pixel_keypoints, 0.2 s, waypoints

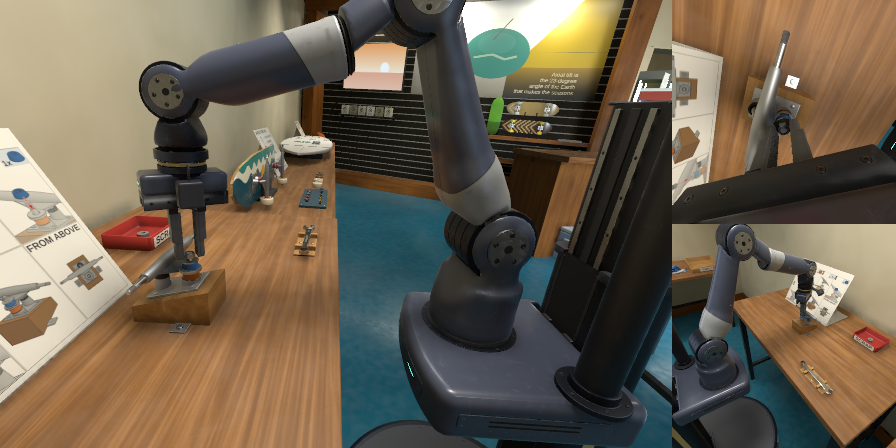R -225 38 499, -7 94 33, 82 -13 56, 18. Base. Camera 323, 7 -94 -33

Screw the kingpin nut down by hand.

R346420501347543485359529515 B501500500
